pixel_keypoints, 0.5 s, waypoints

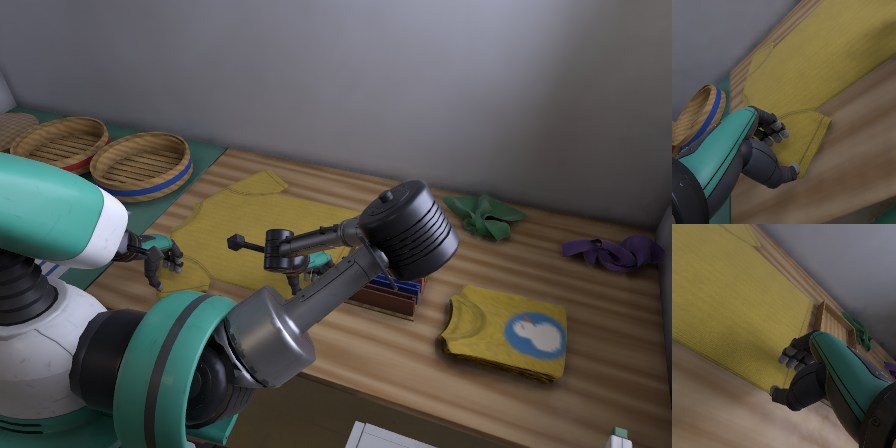R -67 128 1095, 3 76 64, 36 -61 70, 36, tips 15 21 124, 21 72 125, 4 72 125, -12 73 122, -28 75 109. L -365 114 1127, 4 76 64, -37 61 -70, 42, tips 15 -18 124, 21 -75 126, 4 -76 125, -12 -76 122, -28 -78 109. Base. Camera 1680, -3 -76 -65

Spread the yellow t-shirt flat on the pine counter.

R464536513t500500500i500501500m500500500r500500500l500500500 L320523514324599511343567514t500500500i500500500m500500500r500500500l500500500 B500500500
